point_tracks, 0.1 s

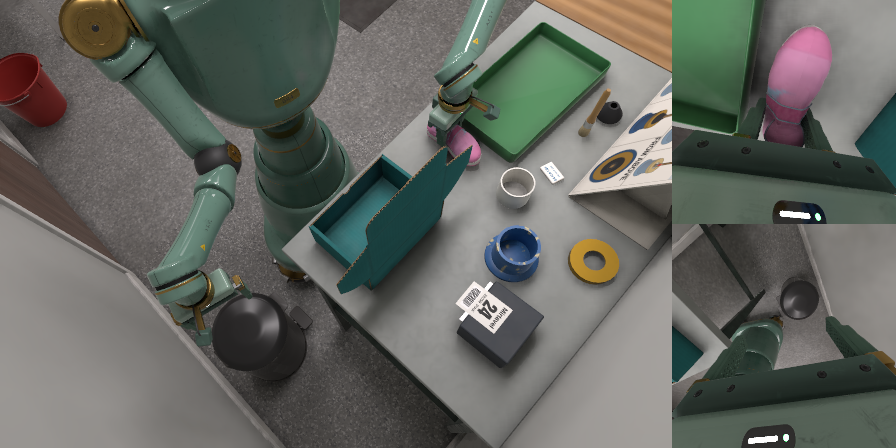R -230 169 986, 13 39 91, -86 51 -10, 110. L 266 -214 1159, 13 38 92, -68 71 -20, 47. Base. Camera 1053, -13 -39 -91
0: (196.8, 292.4, 0.876)
1: (248.2, 290.9, 0.992)
2: (190.9, 325.0, 0.979)
10: (452.9, 101.0, 1.049)
11: (439.1, 141.5, 1.152)
12: (457.1, 122.4, 1.165)
base: (0.000, 0.000, 0.000)

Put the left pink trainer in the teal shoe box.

0: (196.6, 292.2, 0.876)
1: (248.0, 290.8, 0.992)
2: (190.8, 324.9, 0.979)
10: (454.1, 87.2, 1.006)
11: (442.1, 128.2, 1.111)
12: (456.3, 113.8, 1.120)
